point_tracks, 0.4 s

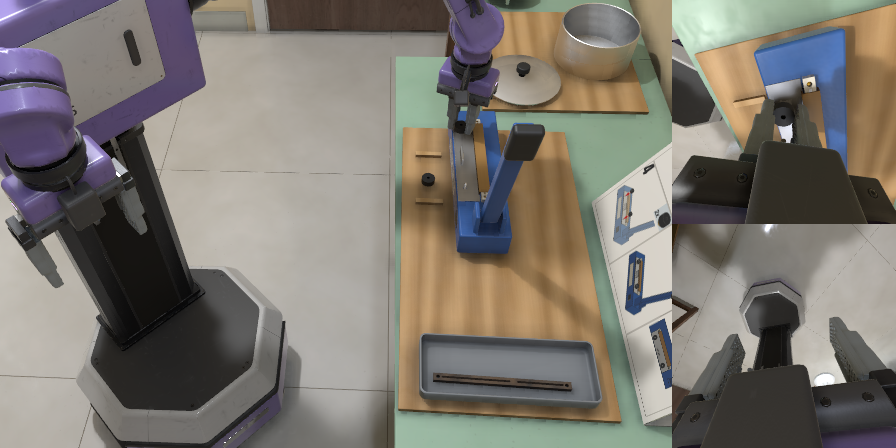R -264 23 744, 3 63 78, -74 54 -41, 94. L 232 -187 1258, 3 62 78, 89 34 -31, 23. Base. Camera 957, -3 -63 -78
0: (54.7, 168.8, 0.650)
1: (137.7, 216.6, 0.767)
2: (45.5, 274.2, 0.721)
10: (468.7, 69.8, 1.164)
11: (471.8, 125.1, 1.252)
12: (449.9, 118.3, 1.265)
base: (0.000, 0.000, 0.000)

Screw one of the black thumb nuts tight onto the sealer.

0: (55.3, 168.5, 0.650)
1: (138.2, 216.4, 0.767)
2: (46.0, 273.9, 0.720)
10: (469.2, 70.6, 1.166)
11: (461.6, 126.4, 1.253)
12: (460.2, 118.9, 1.266)
